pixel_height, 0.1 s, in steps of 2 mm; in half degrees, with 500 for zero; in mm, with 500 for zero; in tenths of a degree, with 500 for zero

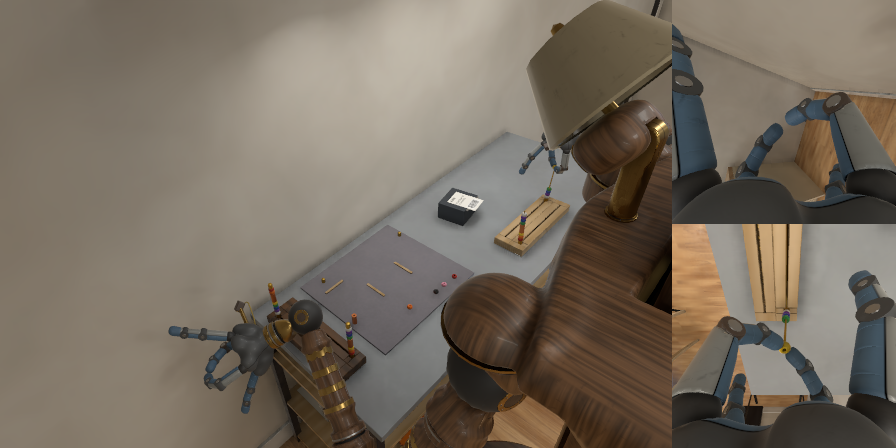R 711 1003 1453, 0 100 0, 4 0 100, 12, tips 0 -15 162, 116 0 177, 1 16 162, -116 0 177. L -410 957 637, -89 36 -26, -16 28 95, 12, tips 0 16 163, 144 0 159, 0 -16 163, -143 0 160. Base. Camera 2023, -6 63 77, 100 10 0

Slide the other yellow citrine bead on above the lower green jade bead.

R552173500500500501488t500504497i500500500m499494495r500500500 L206374533t500500500i502500498m500500499r496500496 B500500500
